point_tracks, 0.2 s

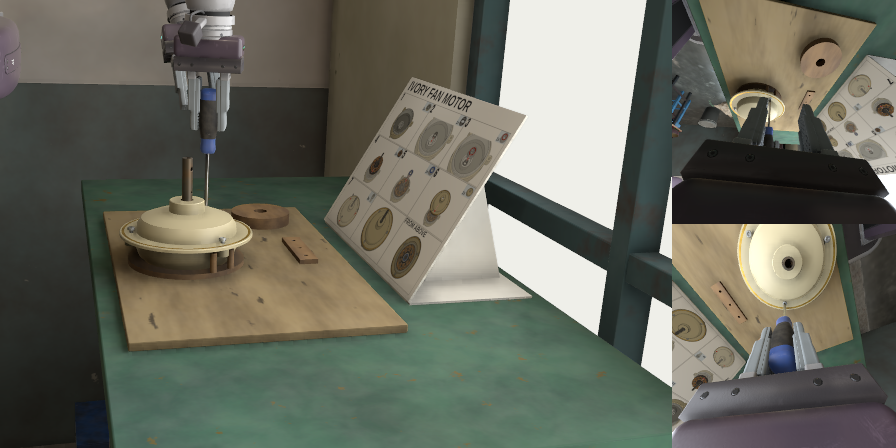R -185 -149 1292, -5 96 28, -100 -4 -4, 27. L -220 -202 1442, 15 98 -14, 96 -11 27, 42. Base. Camera 1238, 6 -96 -27
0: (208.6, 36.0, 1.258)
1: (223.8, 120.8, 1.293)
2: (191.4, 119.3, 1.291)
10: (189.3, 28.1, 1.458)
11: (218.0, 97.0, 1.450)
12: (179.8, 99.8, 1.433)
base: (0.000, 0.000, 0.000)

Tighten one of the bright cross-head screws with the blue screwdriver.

0: (208.9, 37.4, 1.258)
1: (213.1, 122.4, 1.286)
2: (202.0, 120.6, 1.296)
10: (189.4, 28.1, 1.459)
11: (218.2, 97.0, 1.450)
12: (180.0, 99.8, 1.433)
